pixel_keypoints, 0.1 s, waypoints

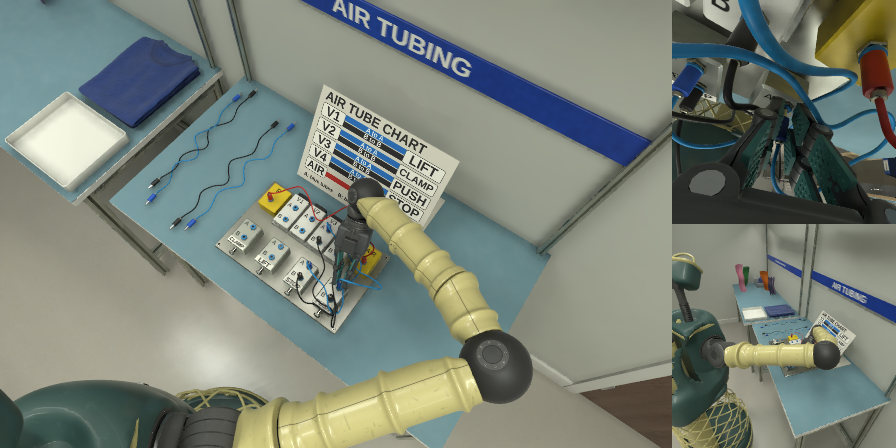R 16 136 1156, -24 88 41, 93 33 -16, 12. Base. Camera 1191, 0 -43 -90

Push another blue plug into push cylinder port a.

R517519505501576505509580507 B500500500
